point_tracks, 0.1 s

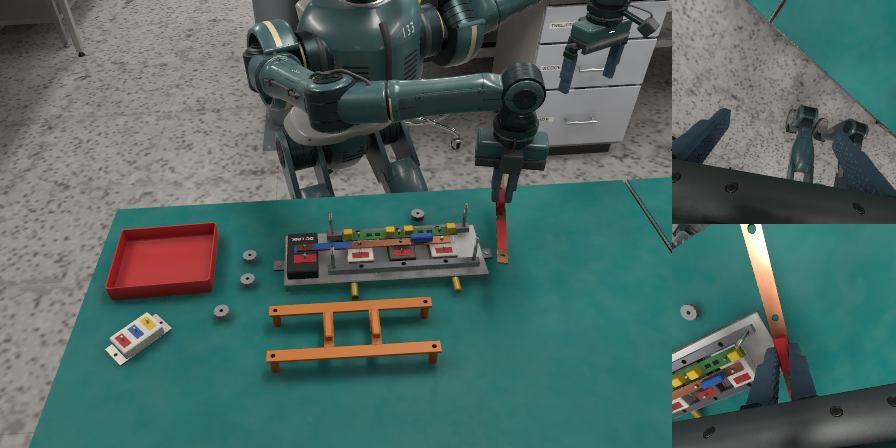R 292 -53 1020, 4 74 68, 98 9 -16, 12. L 504 -291 1164, 3 74 67, -88 34 -33, 110. Base. Camera 780, -4 -74 -67
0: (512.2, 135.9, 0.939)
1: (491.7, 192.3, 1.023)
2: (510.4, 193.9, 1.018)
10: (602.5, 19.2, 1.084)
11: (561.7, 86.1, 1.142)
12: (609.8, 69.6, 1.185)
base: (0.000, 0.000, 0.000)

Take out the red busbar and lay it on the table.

0: (528.6, 145.6, 0.963)
1: (511.0, 201.3, 1.044)
2: (522.3, 200.9, 1.043)
10: (602.6, 19.1, 1.084)
11: (561.7, 86.0, 1.142)
12: (609.8, 69.6, 1.185)
